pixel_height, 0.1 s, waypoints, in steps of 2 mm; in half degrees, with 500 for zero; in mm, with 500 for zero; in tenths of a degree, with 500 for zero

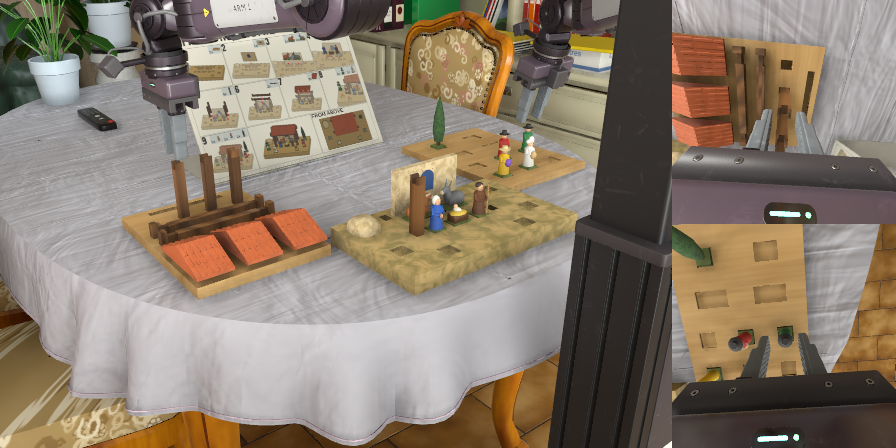R 380 388 1362, -15 97 21, 82 0 57, 35. L -264 345 1055, 0 100 0, -57 0 82, 28. Base. Camera 1252, -1 42 91, 100 2 0

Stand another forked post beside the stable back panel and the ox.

R528113432500499500500 L177163441500501500500 B500500500
